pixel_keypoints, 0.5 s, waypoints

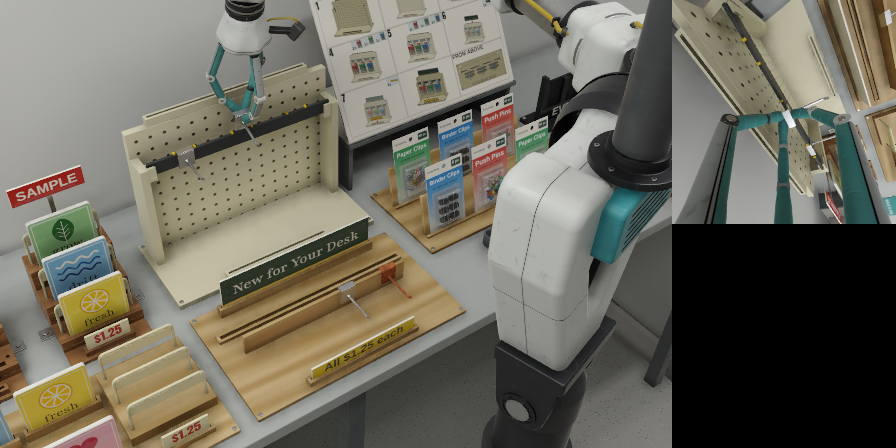R -160 -194 1395, -11 64 76, -45 66 -61, 5, tips 0 -6 199, 13 10 199, -5 1 197. Base. Camera 1048, 0 -75 -66

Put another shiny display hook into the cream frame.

R409254511409334508403343510t500510496i487489494m510496496 B500500500
